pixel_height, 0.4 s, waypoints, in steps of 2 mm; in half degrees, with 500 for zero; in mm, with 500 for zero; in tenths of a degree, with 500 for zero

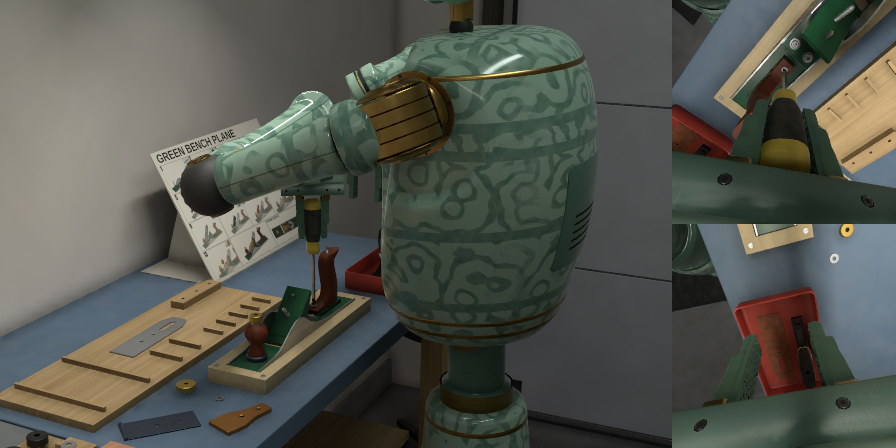R 59 523 1879, -1 100 0, -89 0 45, 44. L -41 544 1705, 1 100 2, -100 1 -6, 29. Base. Camera 1616, 0 30 95, 100 0 0

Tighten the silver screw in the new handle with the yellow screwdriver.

R365192547499499500500 L311225540500445499490 B500500500
